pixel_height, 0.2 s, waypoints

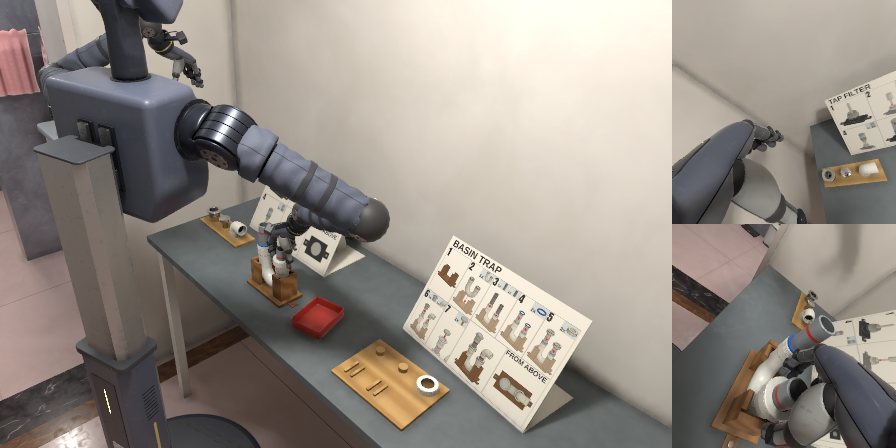R -132 862 1291, 1 100 0, -60 1 80, 62, tips 15 8 125, 24 85 125, 7 86 125, -10 40 65, -22 40 58. L -439 456 1598, 0 100 0, -48 0 -88, 96, tips 15 12 123, 21 -106 124, 4 -106 125, -13 -107 122, -28 -104 102. Base. Camera 1001, 2 50 87, 100 -3 0

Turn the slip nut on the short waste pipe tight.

R281257140500465501501t500500500i500499500m500499500r500500500l500500500 L186087545500500500500 B500500500
